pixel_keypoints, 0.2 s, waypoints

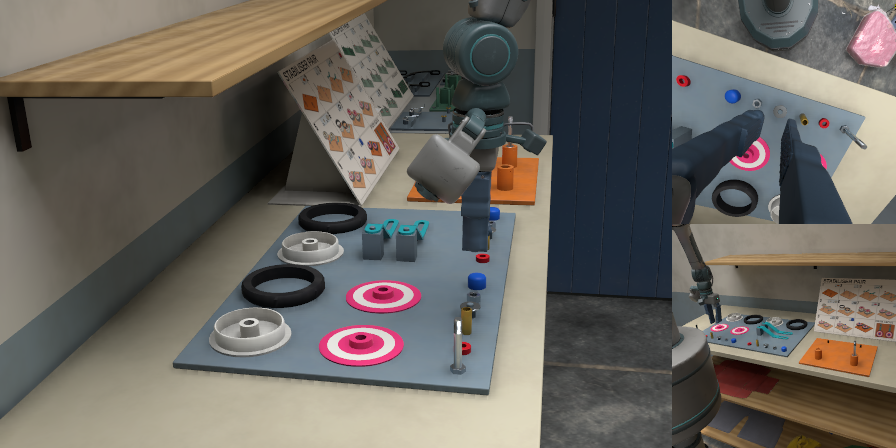R 183 22 1119, 4 94 35, -23 35 -91, 26. Base. Camera 536, -5 -94 -34

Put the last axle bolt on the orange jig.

R634416451634543453631564451 B500500500
